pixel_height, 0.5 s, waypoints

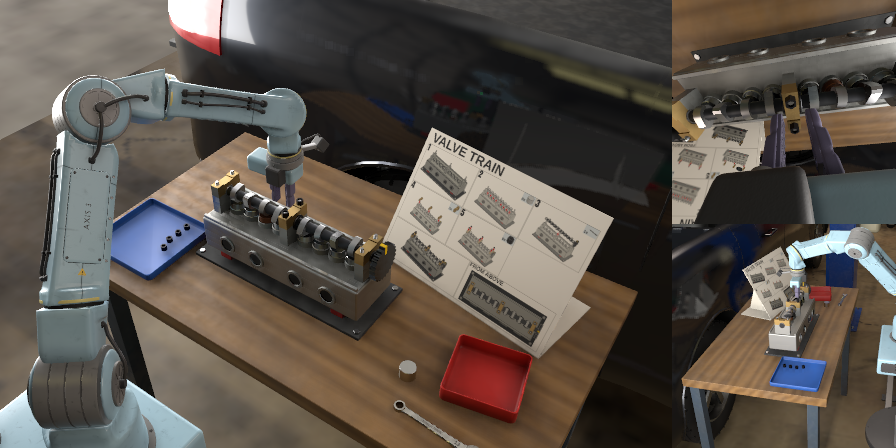R -96 809 1044, 0 100 0, -85 0 53, 22. Base. Camera 1030, 0 64 77, 100 0 0

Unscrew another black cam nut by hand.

R287210191500507500500 B500500500
